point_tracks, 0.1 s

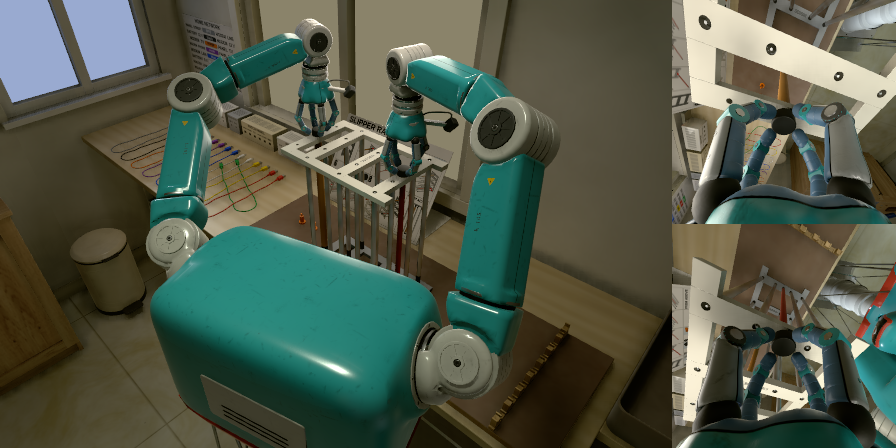R 143 -121 997, 3 80 60, -91 28 -32, 31, tips 0 -22 122, 21 0 122, 0 21 122, -22 0 122. L -44 -235 1160, 2 79 61, 32 57 -76, 30, tips 0 22 122, 20 0 122, 0 -22 122, -23 0 122. Base. Camera 946, -3 -80 -61
0: (405.9, 111.9, 0.925)
1: (413.0, 162.6, 1.005)
2: (392.3, 168.4, 0.989)
3: (0.000, -0.022, 0.122)
4: (0.021, 0.000, 0.122)
5: (0.000, 0.021, 0.122)
6: (-0.022, 0.000, 0.122)
10: (314.5, 79.2, 1.087)
11: (320.0, 131.5, 1.140)
12: (314.0, 122.9, 1.179)
13: (0.000, 0.022, 0.122)
14: (0.020, 0.000, 0.122)
15: (0.000, -0.022, 0.122)
16: (-0.023, 0.000, 0.122)
base: (0.000, 0.000, 0.000)

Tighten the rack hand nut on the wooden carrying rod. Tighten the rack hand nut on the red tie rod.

0: (405.9, 112.0, 0.925)
1: (409.1, 160.1, 1.015)
2: (396.2, 171.2, 0.980)
3: (0.000, -0.024, 0.122)
4: (0.024, 0.000, 0.122)
5: (0.000, 0.024, 0.122)
6: (-0.024, 0.000, 0.122)
10: (314.5, 78.9, 1.087)
11: (324.6, 129.9, 1.145)
12: (309.7, 124.1, 1.173)
14: (0.022, 0.000, 0.122)
16: (-0.024, 0.000, 0.123)
